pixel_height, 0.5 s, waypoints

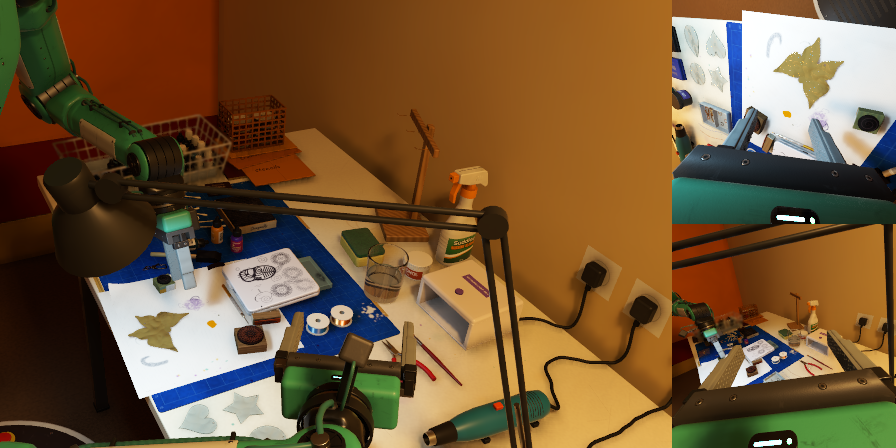R 71 501 562, 14 7 99, 99 -10 -13, 110. L -187 748 940, 26 90 -34, -43 42 80, 68. Camera 845, 6 54 84, 99 -11 0

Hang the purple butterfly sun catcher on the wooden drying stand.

R351329344 L151297067531545512500
